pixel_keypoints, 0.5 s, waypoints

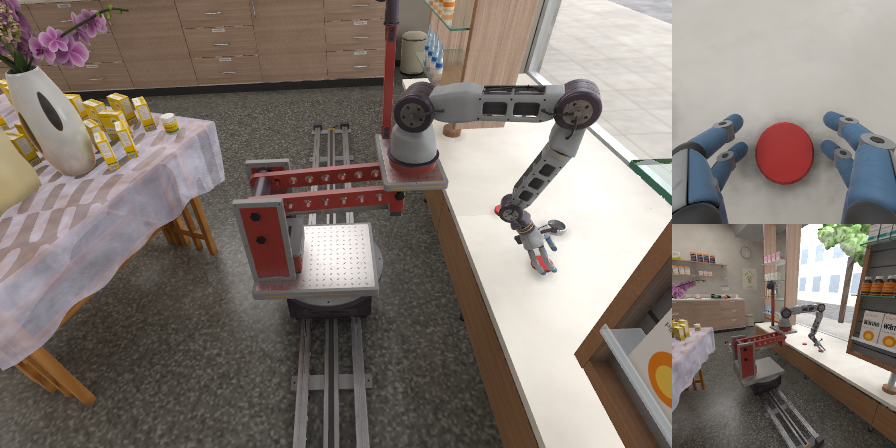R 753 127 1325, 64 72 27, -40 62 -67, 89, tips 18 -53 146, 18 52 147, -18 52 147, -18 -52 146. Base. Camera 1035, -4 -75 -66

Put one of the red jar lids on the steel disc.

R693517503709541498708566509t500510500i500490499m500490499r500511500
